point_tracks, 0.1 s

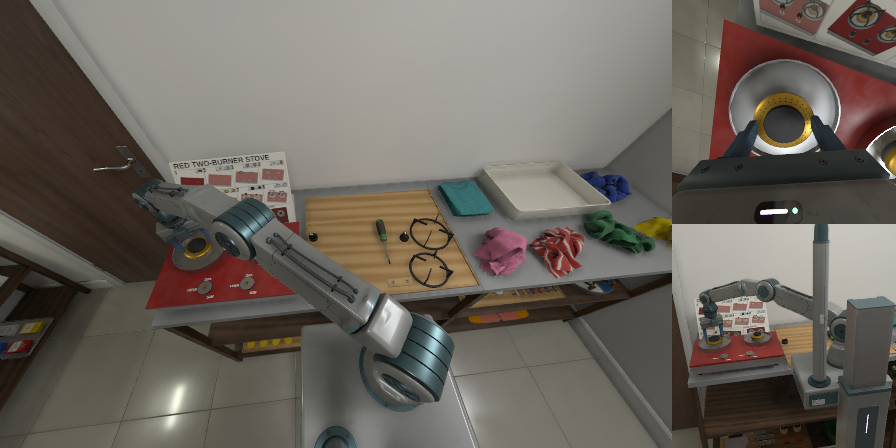R -477 67 762, -1 63 77, 87 -38 32, 76. Base. Camera 759, 0 -63 -78
0: (175.3, 219.9, 0.669)
1: (179.2, 248.5, 0.746)
2: (209.3, 236.9, 0.777)
base: (0.000, 0.000, 0.000)

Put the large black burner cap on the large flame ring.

0: (174.0, 217.7, 0.661)
1: (178.1, 246.9, 0.739)
2: (208.6, 235.3, 0.769)
